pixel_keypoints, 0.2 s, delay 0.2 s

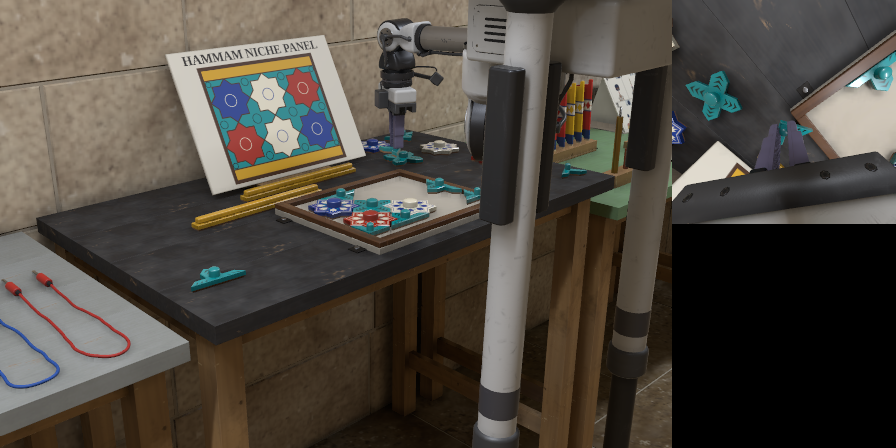R 130 -177 1721, 2 94 35, 27 33 -91, 11. Base. Camera 504, -2 -94 -34

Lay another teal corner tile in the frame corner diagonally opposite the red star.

R563294488560375486567380491 B500500500
